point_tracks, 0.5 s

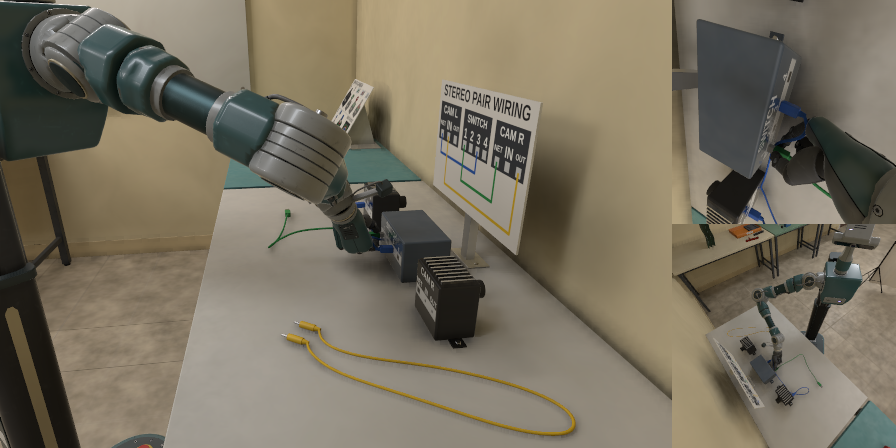R 79 16 1053, 32 -9 94, 17 99 3, 0, tips 28 47 120, 22 70 127, 5 40 64, -10 38 59, -21 38 54. Base. Camera 463, 0 -93 -37
0: (354.9, 235.9, 0.940)
1: (368.9, 225.7, 1.053)
2: (370.3, 234.4, 1.053)
3: (0.028, 0.047, 0.120)
4: (0.022, 0.070, 0.127)
5: (0.005, 0.040, 0.064)
6: (-0.010, 0.038, 0.059)
7: (-0.021, 0.038, 0.054)
base: (0.000, 0.000, 0.000)

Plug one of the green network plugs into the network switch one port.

0: (355.8, 240.6, 0.940)
1: (369.5, 225.6, 1.051)
2: (370.7, 234.2, 1.053)
3: (0.028, 0.049, 0.119)
4: (0.022, 0.066, 0.126)
5: (0.005, 0.040, 0.065)
6: (-0.010, 0.037, 0.059)
7: (-0.020, 0.037, 0.055)
